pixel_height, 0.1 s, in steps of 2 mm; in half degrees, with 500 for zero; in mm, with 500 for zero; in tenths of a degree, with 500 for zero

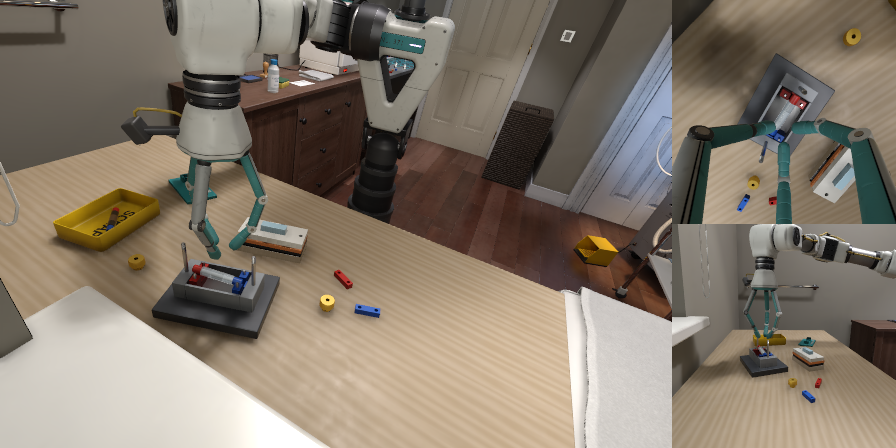R -124 322 395, 0 100 -1, 12 1 99, 22, tips 0 -18 199, 14 9 199, -15 8 199. Base. Camera 1214, 8 55 83, 99 -14 0

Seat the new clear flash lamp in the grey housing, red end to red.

R254225461501511500505t500499500i503501500m498501500 B500500500
